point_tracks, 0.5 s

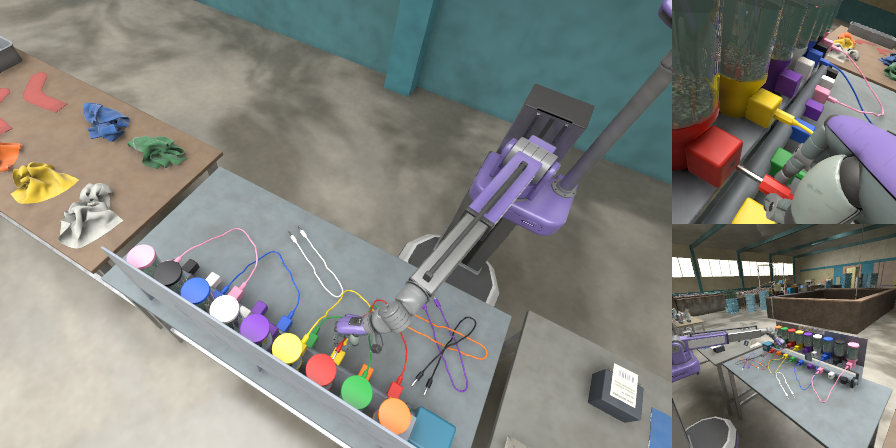R 16 376 1142, -21 78 58, -90 -39 19, 0, tips 16 37 122, 17 62 122, 7 32 70, -8 29 64, -17 31 56. Base. Camera 1309, 6 -56 -83
0: (349.2, 320.3, 1.072)
1: (343.0, 346.3, 1.140)
2: (337.2, 343.3, 1.144)
3: (0.016, 0.037, 0.122)
4: (0.017, 0.062, 0.122)
5: (0.007, 0.032, 0.070)
6: (-0.008, 0.029, 0.064)
7: (-0.017, 0.031, 0.056)
base: (0.000, 0.000, 0.000)

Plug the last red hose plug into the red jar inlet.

0: (347.1, 323.7, 1.066)
1: (341.1, 349.5, 1.134)
2: (335.2, 346.6, 1.138)
3: (0.018, 0.050, 0.117)
4: (0.018, 0.047, 0.117)
5: (0.007, 0.032, 0.069)
6: (-0.009, 0.029, 0.063)
7: (-0.017, 0.032, 0.056)
